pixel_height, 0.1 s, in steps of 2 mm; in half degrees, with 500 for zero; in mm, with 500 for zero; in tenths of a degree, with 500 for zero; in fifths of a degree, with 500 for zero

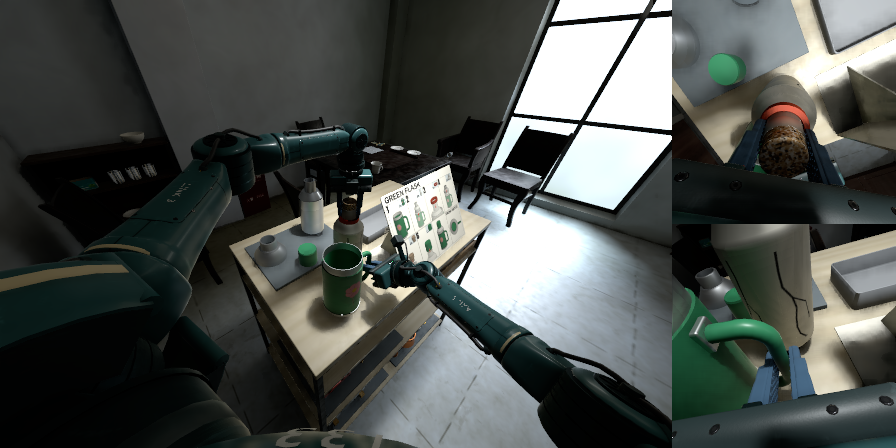R 94 500 488, -56 49 67, 77 1 64, 13. L 39 351 565, 0 100 1, 100 0 4, 43. Base. Head 33 35. Camera 1447, 0 58 82, 100 0 0

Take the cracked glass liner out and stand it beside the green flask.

R366265473500500500487 L348211546500500500490 B500500500
